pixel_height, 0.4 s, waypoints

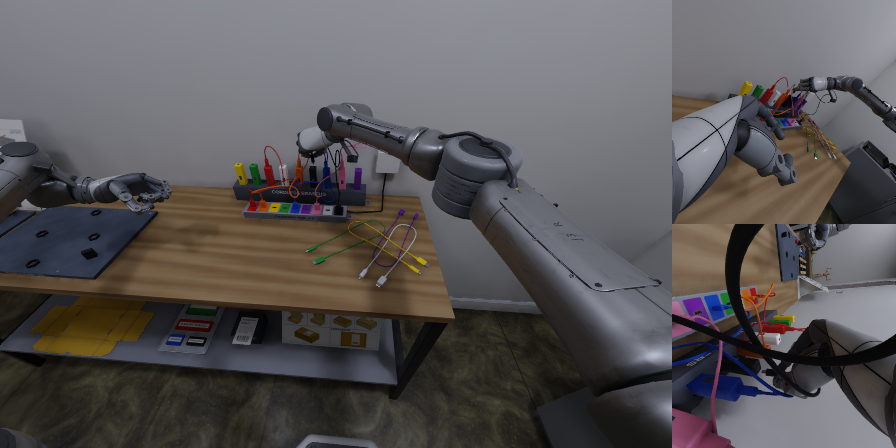R -79 375 746, -9 69 71, -99 0 -13, 0, tips 16 38 134, 18 60 136, 7 48 68, -11 47 60. L -440 374 487, 85 34 -39, -41 -1 -91, 14, tips 16 -29 122, 18 -72 123, 7 -47 80, -11 -44 71. Base. Head 4 42. Camera 557, 0 68 74, 100 0 0

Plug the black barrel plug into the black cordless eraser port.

R311154181500500500499t501510497i502489496m500500500r500499500 L159201182500500500501t500500500i500500500m500500500r500500500 B500500500 E500500
